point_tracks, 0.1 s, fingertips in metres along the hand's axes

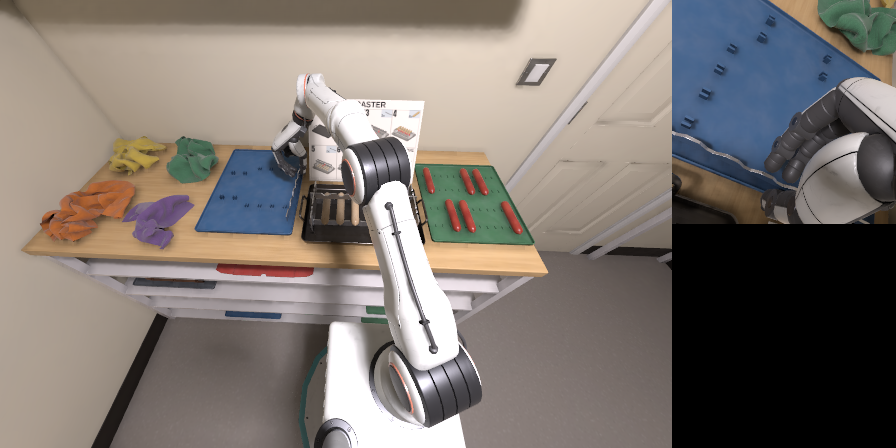R -146 -203 887, 21 61 76, -96 -2 28, 17, tips 22 47 177, 34 85 178, 9 86 178, -14 57 94, -30 55 85. Base. Head 3 53. Camera 1535, 0 -60 -80
0: (284.4, 141.3, 0.796)
1: (300.9, 169.0, 0.882)
2: (291.9, 169.4, 0.893)
3 thumb: (0.022, 0.047, 0.177)
4 index: (0.034, 0.085, 0.178)
5 middle: (0.009, 0.086, 0.178)
6 ring: (-0.014, 0.057, 0.094)
7 little: (-0.030, 0.055, 0.085)
base: (0.000, 0.000, 0.000)
head: (0.052, 0.926)

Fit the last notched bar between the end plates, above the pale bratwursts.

0: (281.4, 143.8, 0.810)
1: (298.4, 170.2, 0.897)
2: (289.5, 171.3, 0.906)
3 thumb: (0.022, 0.048, 0.177)
5 middle: (0.009, 0.085, 0.178)
7 little: (-0.030, 0.056, 0.084)
